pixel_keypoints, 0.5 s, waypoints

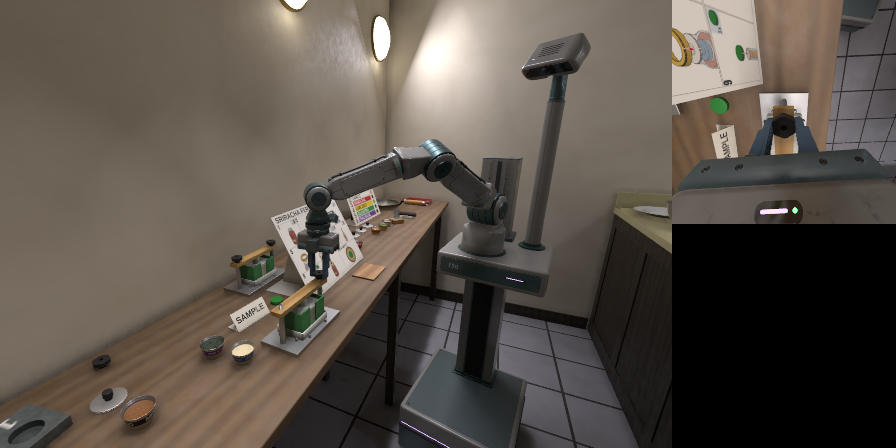R -49 141 913, 1 96 27, 91 10 -39, 30. Base. Camera 516, -1 -96 -27

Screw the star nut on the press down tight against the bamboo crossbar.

R481512501475567513490576490 B500500500
